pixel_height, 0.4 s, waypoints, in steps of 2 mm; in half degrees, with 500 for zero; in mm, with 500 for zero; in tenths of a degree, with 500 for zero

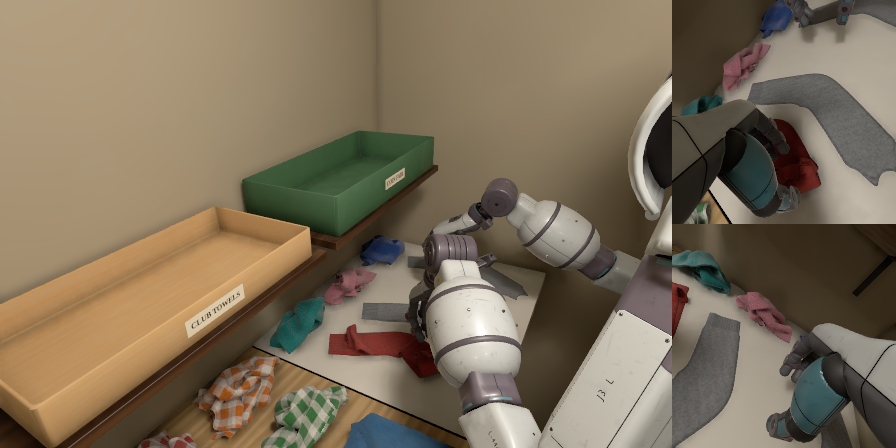R 284 631 1082, -3 100 1, -84 -3 54, 60, tips 21 18 153, 30 98 155, 5 98 154. L 197 657 799, 12 96 -24, 44 -27 -86, 51, tips 21 -23 153, 30 -94 155, 6 -94 155. Base. Camera 1518, -2 41 91, 100 5 0

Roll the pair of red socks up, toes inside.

R444263444500500500499t500500500i500500500m500500500 L445345430546500523509t500505500i500496500m500495500
